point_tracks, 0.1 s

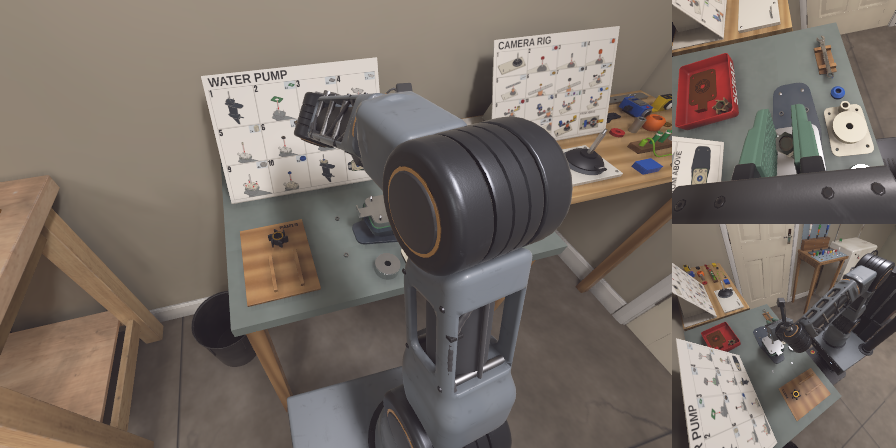R 132 -135 615, 84 16 52, 26 72 -64, 17. Base. Head -14 49. Camera 590, 0 -66 -75
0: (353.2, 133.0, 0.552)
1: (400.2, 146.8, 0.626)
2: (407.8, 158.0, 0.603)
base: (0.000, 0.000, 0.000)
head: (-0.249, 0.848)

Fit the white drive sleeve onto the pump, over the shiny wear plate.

0: (352.2, 150.7, 0.580)
1: (398.8, 164.4, 0.649)
2: (402.8, 170.6, 0.636)
